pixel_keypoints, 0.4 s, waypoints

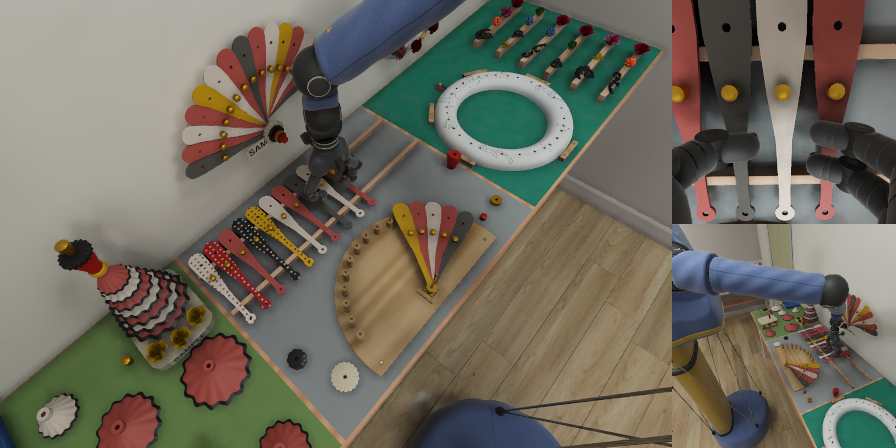R -9 -91 976, 7 50 86, 74 -61 29, 40, tips 0 -32 159, 15 30 160, -15 31 160. Base. Camera 1590, -8 -51 -86

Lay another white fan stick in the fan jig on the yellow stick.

R490408520488458521500443516t500507500i500492500m500492500 B500500500
